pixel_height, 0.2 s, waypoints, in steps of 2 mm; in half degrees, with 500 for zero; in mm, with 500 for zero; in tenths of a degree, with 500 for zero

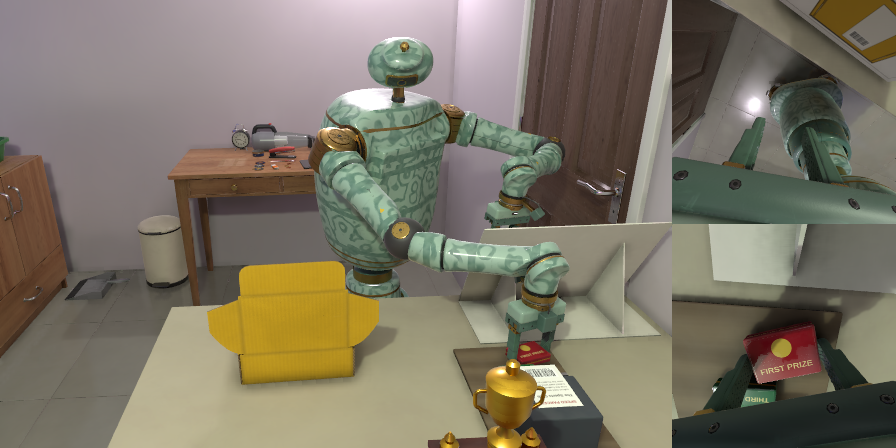R 397 679 969, -2 100 5, 94 0 34, 74. L 435 600 1346, -10 99 11, -93 -6 -35, 44. Base. Camera 1490, -1 37 93, 100 2 0

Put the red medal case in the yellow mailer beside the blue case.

R530339418500500500495 L499243445 B500500500
